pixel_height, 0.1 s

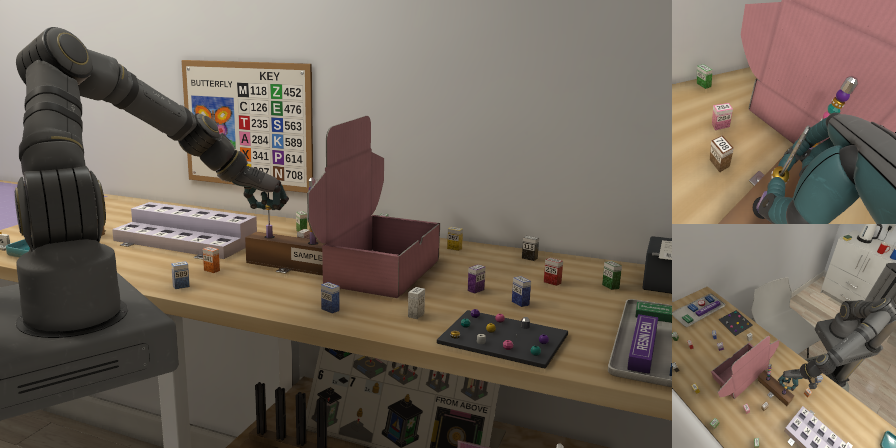R -135 387 1428, 9 91 41, 98 0 -22, 4, tips 15 27 90, 16 48 91, 5 38 53. Base. Camera 498, 0 28 96, 100 1 0

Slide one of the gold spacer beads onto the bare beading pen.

R269223083500500500496t501504498i501496498m500500500 B500500500
